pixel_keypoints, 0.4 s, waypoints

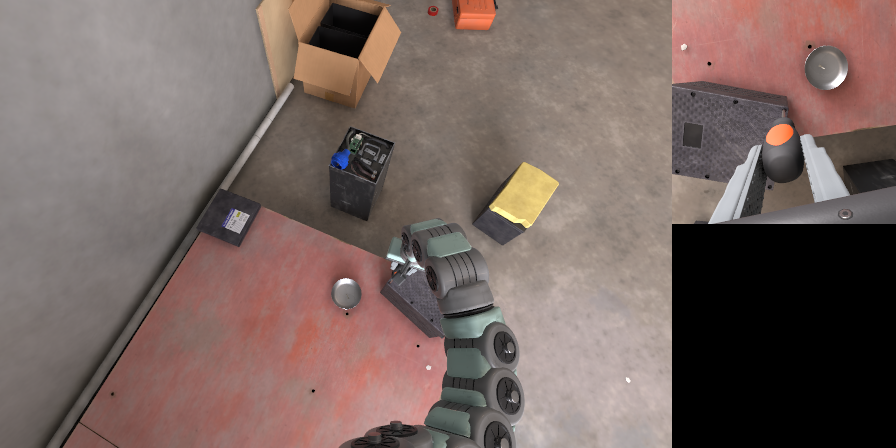R 181 119 907, 0 36 93, -94 -32 12, 34. Base. Head -26 69. Camera 1288, 0 -36 -93

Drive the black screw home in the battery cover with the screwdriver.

R573546504572568505556559503 B500500500
